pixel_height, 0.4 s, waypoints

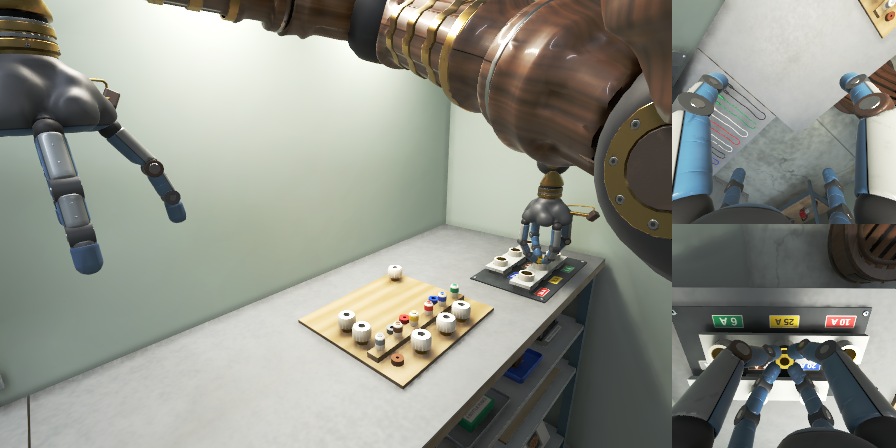R 589 434 965, 0 100 0, -100 0 7, 21, tips 0 -19 178, 20 0 178, 0 21 179, -20 -1 178. L -302 110 377, 0 100 0, 76 0 65, 195, tips 0 110 179, 110 0 179, 0 -110 179, -110 0 179. Base. Camera 501, -2 30 95, 100 5 0

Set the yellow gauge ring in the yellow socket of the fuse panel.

R541255067500500500487t500500500m500500500r500500500 L074230391500500500500 B500500500
